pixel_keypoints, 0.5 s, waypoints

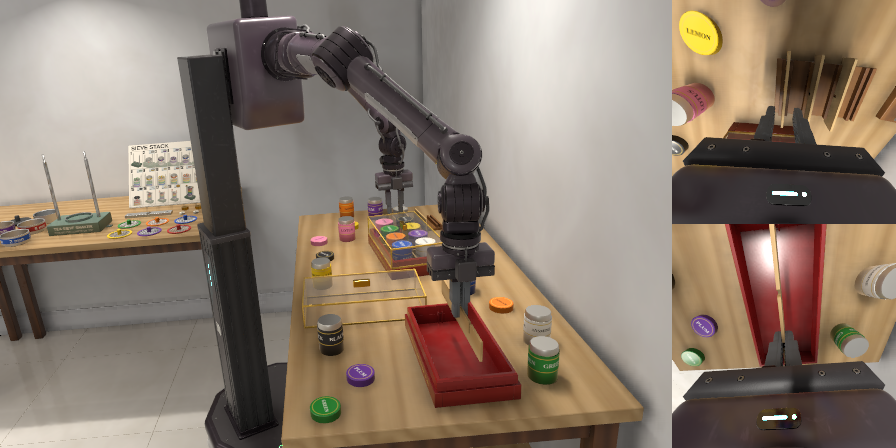R 228 157 984, 7 94 34, 100 -9 4, 3. L 189 -47 1706, 7 94 33, 98 -12 13, 25. Base. Camera 613, -7 -94 -33

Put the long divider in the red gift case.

R623550490618641489628639489 L556422500 B500500500
